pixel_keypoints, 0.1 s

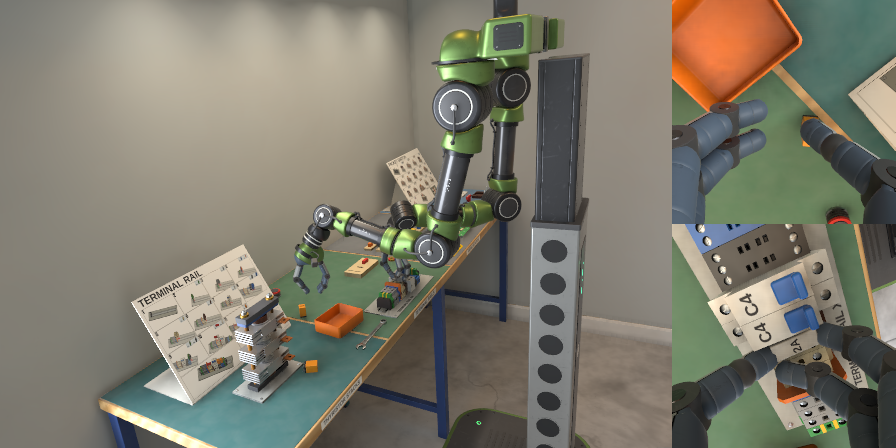R 202 178 1690, 15 95 27, 66 11 -74, 10, tips 0 -12 142, 12 28 147, -12 1 139. L -71 201 1547, 9 95 31, -98 14 -14, 23, tips 0 20 145, 12 -20 147, -12 -20 147. Base. Camera 779, -10 -95 -31

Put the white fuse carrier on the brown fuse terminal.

R553527499553574502563577497t500496502i500497500m500502501 L472541500469596500484592500t500500500i500500500m500500500 B500500500
